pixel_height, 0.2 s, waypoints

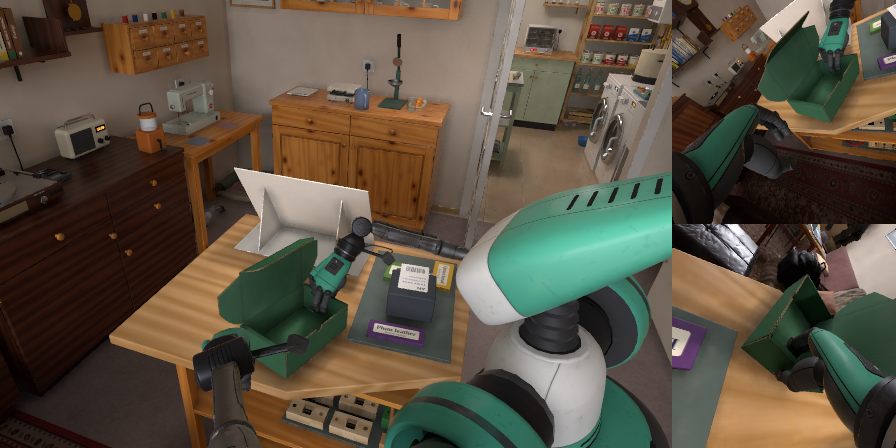R 0 739 881, -17 98 13, -58 1 -81, 4, tips 15 41 124, 23 60 123, 6 59 125, -10 43 56, -22 42 51. L -140 621 552, 3 98 18, 30 17 -94, 30, tips 14 -24 124, 24 -69 125, 6 -69 125, -10 -40 66, -21 -39 60. Base. Camera 791, 2 49 87, 100 -3 0

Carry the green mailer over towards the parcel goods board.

R323305047500500500497t504526488i498485493m499489494r500500500l500500500 L243372170500500500501t500500500m500500499r500500499l500500500
